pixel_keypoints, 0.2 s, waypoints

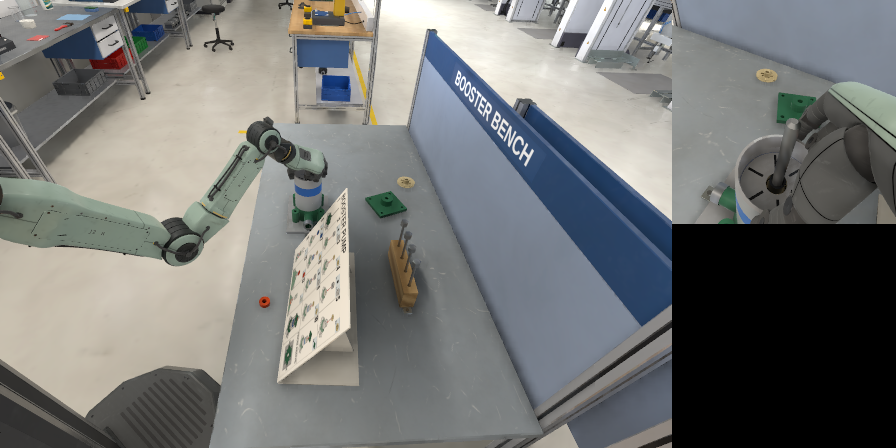R -92 -163 1089, -11 38 92, 99 -7 14, 57, tips 19 4 149, 19 107 150, 8 54 76, -14 52 68. Base. Camera 808, 4 -73 -68

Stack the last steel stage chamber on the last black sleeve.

R472394500462426501481424499t501514501i501489501m500500502r500500500 B500500500
